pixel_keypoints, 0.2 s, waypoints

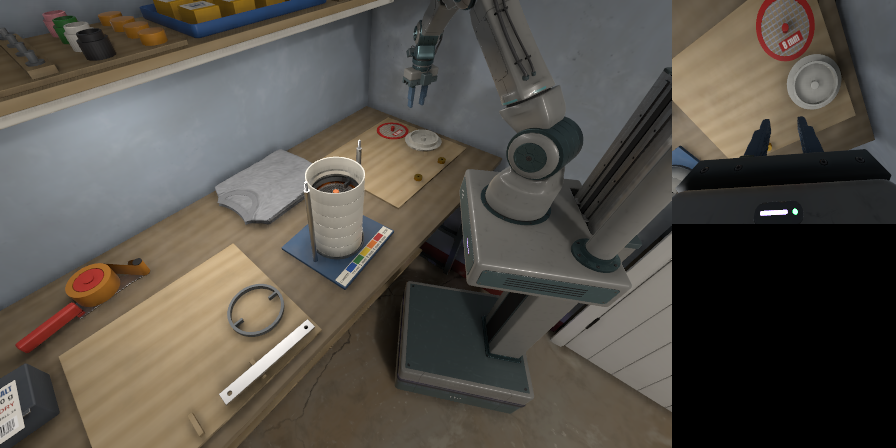R 293 -445 1137, 2 70 72, 92 -30 26, 38. Base. Camera 736, -3 -69 -73

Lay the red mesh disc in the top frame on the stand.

R577276552566327546577321550 B500500500
